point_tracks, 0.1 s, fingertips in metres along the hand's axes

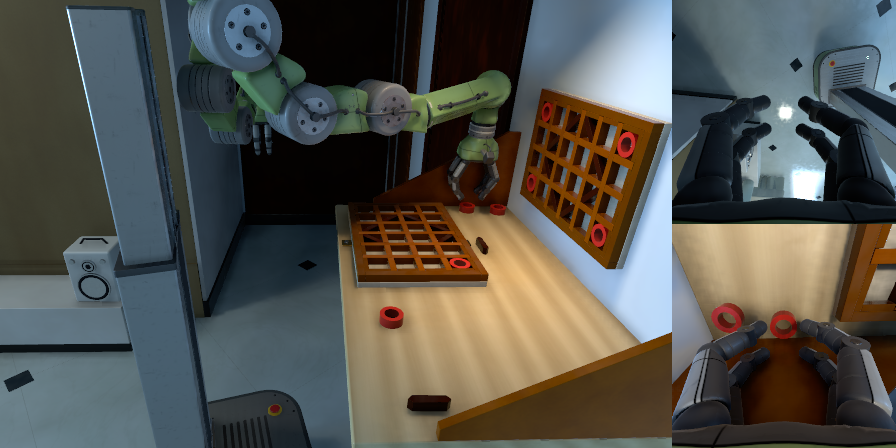R 342 -83 1105, -3 87 50, -100 -1 -5, 36, tips 18 -26 147, 18 26 147, -18 26 147, -18 -26 147. L -240 -250 1432, -1 90 43, 11 43 -90, 30, tips 18 23 147, 18 -23 147, -18 -23 147, -18 23 147. Base. Camera 445, 1 -90 -43
0: (477.5, 145.9, 1.045)
1: (479.0, 190.8, 1.106)
2: (457.6, 190.5, 1.104)
3 thumb: (0.018, -0.026, 0.147)
4 index: (0.018, 0.026, 0.147)
5 middle: (-0.018, 0.026, 0.147)
6 ring: (-0.018, -0.026, 0.147)
10: (260.5, 111.0, 1.380)
11: (262.5, 149.7, 1.409)
12: (263.1, 145.6, 1.454)
13 thumb: (0.018, 0.023, 0.147)
14 index: (0.018, -0.023, 0.147)
15 middle: (-0.018, -0.023, 0.147)
16 ring: (-0.018, 0.023, 0.147)
base: (0.000, 0.000, 0.000)

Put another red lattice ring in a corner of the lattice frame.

0: (477.0, 146.5, 1.045)
1: (479.0, 191.3, 1.106)
2: (457.6, 191.2, 1.104)
3 thumb: (0.018, -0.025, 0.146)
10: (260.3, 110.9, 1.379)
11: (262.5, 149.7, 1.409)
12: (263.1, 145.6, 1.453)
